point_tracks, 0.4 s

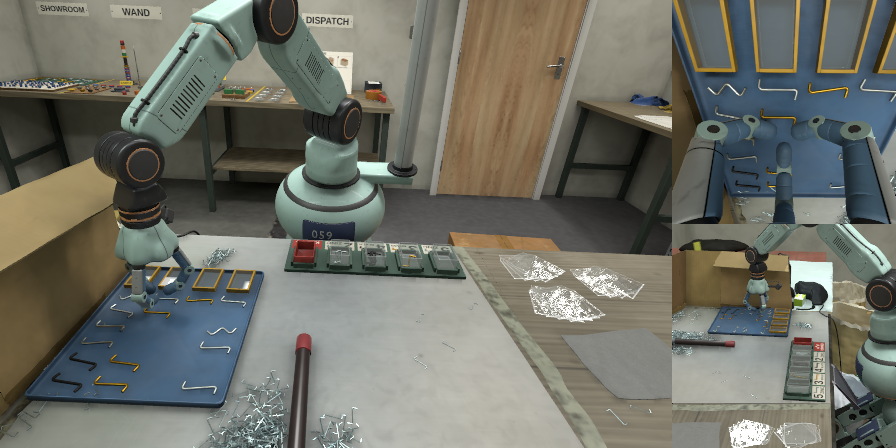R -314 127 705, -4 89 46, 86 26 -44, 18, tips 0 -17 133, 15 9 132, -14 9 133. Base. Camera 488, 4 -89 -45
0: (144.7, 235.9, 0.650)
1: (149.8, 291.6, 0.713)
2: (164.3, 299.0, 0.697)
3: (0.000, -0.017, 0.133)
4: (0.015, 0.009, 0.132)
5: (-0.014, 0.009, 0.133)
base: (0.000, 0.000, 0.000)

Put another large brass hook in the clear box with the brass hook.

0: (148.9, 251.2, 0.666)
1: (153.4, 304.4, 0.730)
2: (167.7, 311.9, 0.713)
3: (0.000, -0.018, 0.133)
4: (0.015, 0.008, 0.132)
5: (-0.015, 0.009, 0.132)
